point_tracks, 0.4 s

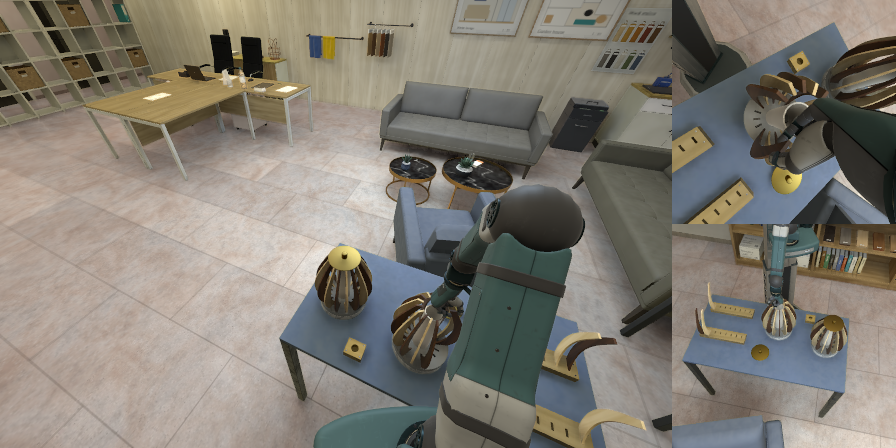R 370 281 816, 59 67 44, -78 35 51, 5, tips 14 32 124, 15 62 125, 5 40 64. Base. Camera 1820, 0 -75 -66
0: (437.0, 291.0, 0.763)
1: (456.8, 311.6, 0.810)
2: (448.9, 313.0, 0.823)
3: (0.014, 0.032, 0.124)
4: (0.015, 0.062, 0.125)
5: (0.005, 0.040, 0.064)
base: (0.000, 0.000, 0.000)

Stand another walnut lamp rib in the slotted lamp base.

0: (436.7, 288.3, 0.755)
1: (458.4, 308.9, 0.800)
2: (447.2, 310.8, 0.818)
3: (0.014, 0.025, 0.124)
4: (0.015, 0.069, 0.125)
5: (0.006, 0.041, 0.067)
